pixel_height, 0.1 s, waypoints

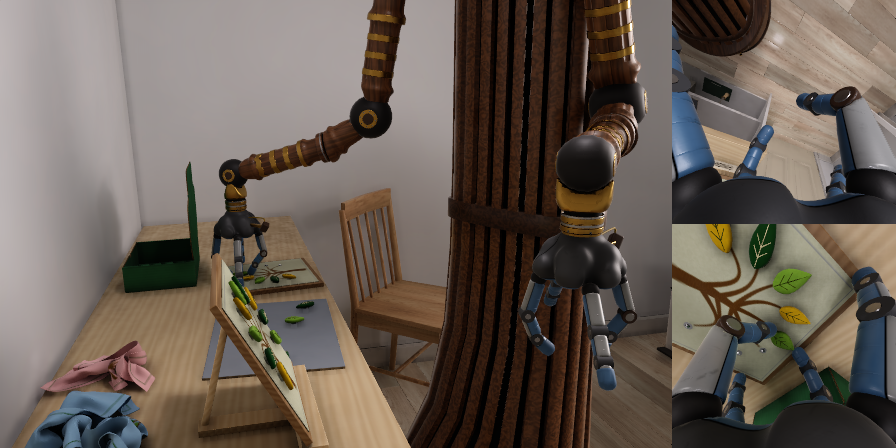R -292 509 1582, 0 100 0, -99 0 -14, 40, tips 0 -28 178, 119 0 176, 0 32 179, -116 0 177. L 357 401 824, 0 100 0, 99 0 -10, 56, tips 0 38 179, 146 0 157, 0 -38 179, -146 0 158. Base. Camera 545, -1 23 97, 100 3 0

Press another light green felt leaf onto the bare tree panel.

R240269037500499499505t500496500i500500500m500501499r500500500 L573343144500501500499t500499500i500500500m500500500r500500500 B500500500
